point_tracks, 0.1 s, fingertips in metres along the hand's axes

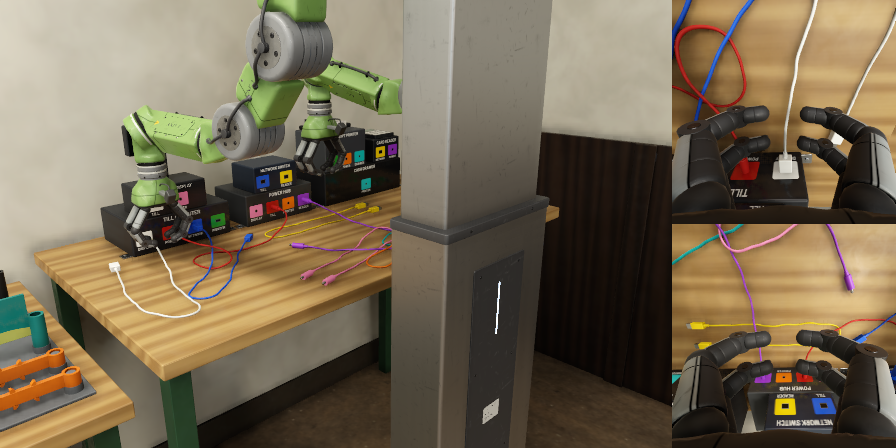R -36 -124 1459, 3 95 31, -75 22 -62, 24, tips 18 -20 130, 18 20 130, -18 20 130, -18 -20 130. L -381 42 1272, 3 95 32, -79 22 -58, 30, tips 19 23 131, 18 -23 131, -18 -23 131, -18 23 131. Base. Camera 477, -2 -95 -31
0: (319.2, 125.5, 1.422)
1: (327.5, 172.0, 1.473)
2: (314.0, 175.0, 1.445)
3 thumb: (0.018, -0.020, 0.130)
4 index: (0.018, 0.020, 0.130)
5 middle: (-0.018, 0.020, 0.130)
6 ring: (-0.018, -0.020, 0.130)
10: (153.8, 189.3, 1.234)
11: (149.6, 245.0, 1.258)
12: (171.4, 239.6, 1.287)
13 thumb: (0.019, 0.023, 0.131)
14 index: (0.018, -0.023, 0.131)
15 middle: (-0.018, -0.023, 0.131)
16 ring: (-0.018, 0.023, 0.131)
base: (0.000, 0.000, 0.000)

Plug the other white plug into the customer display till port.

0: (318.6, 125.8, 1.423)
1: (327.0, 172.2, 1.474)
2: (313.4, 175.2, 1.446)
4 index: (0.018, 0.021, 0.131)
6 ring: (-0.018, -0.021, 0.131)
10: (128.6, 195.0, 1.205)
11: (124.2, 251.8, 1.229)
12: (147.9, 246.7, 1.255)
